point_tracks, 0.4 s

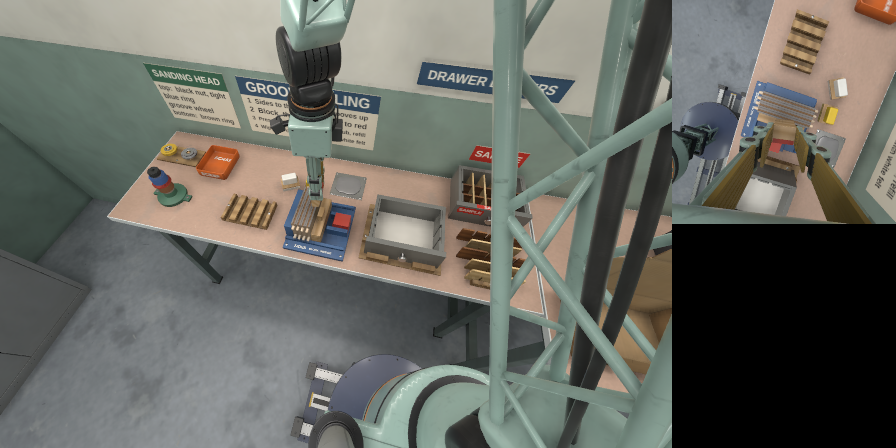R -50 -102 735, -2 52 86, 5 -85 52, 38. Camera 761, 0 -53 -85
0: (314.0, 151.8, 0.632)
1: (315.3, 193.7, 0.720)
2: (317.1, 176.6, 0.750)

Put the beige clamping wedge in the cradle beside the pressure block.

0: (329.8, 166.2, 0.654)
1: (328.6, 203.4, 0.744)
2: (332.7, 190.4, 0.768)
